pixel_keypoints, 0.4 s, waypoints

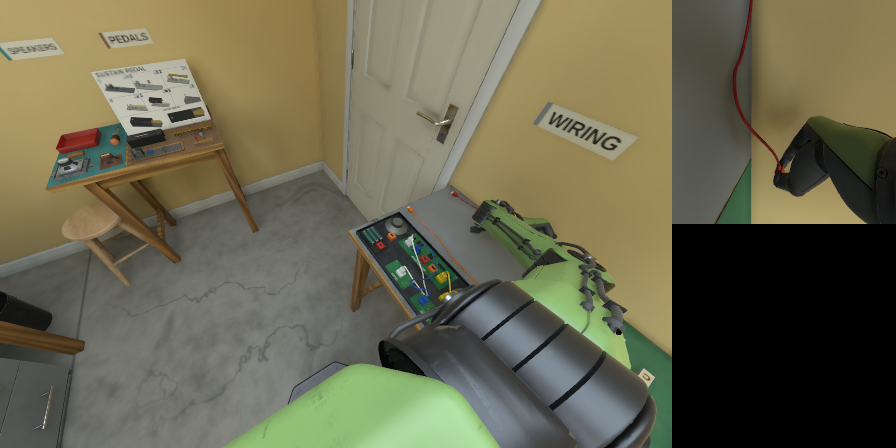R 634 80 676, 57 82 -8, 80 -53 29, 3, tips 15 35 124, 16 60 126, 7 45 63, -10 43 55. Base. Head -29 52. Camera 655, 0 -62 -78

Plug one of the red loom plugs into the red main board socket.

R663479486695512512695507511t503525490i505475489m500500500r500500500 B500500500 E503499
